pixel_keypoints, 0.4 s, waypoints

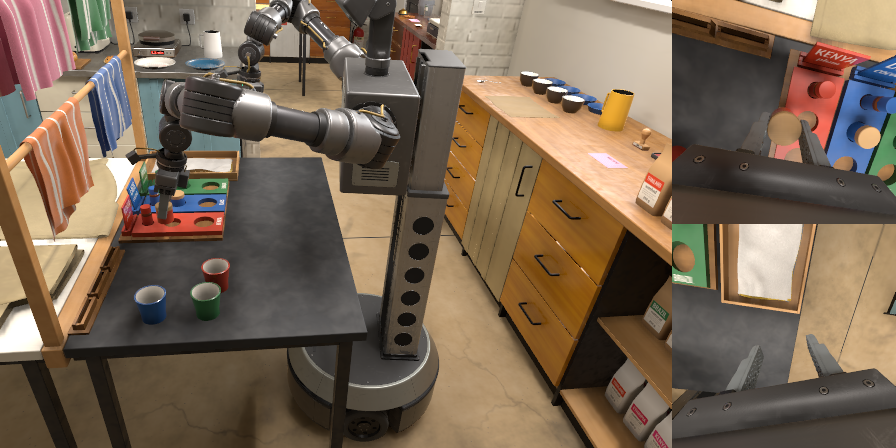R -295 -358 1608, -16 85 51, -48 -52 71, 61. L -430 -38 1208, -29 83 48, -12 -53 84, 40. Base. Camera 722, 5 -85 -52

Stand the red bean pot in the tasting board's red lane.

R413285501415345500407332500 L340409544336462538332477545 B500500500
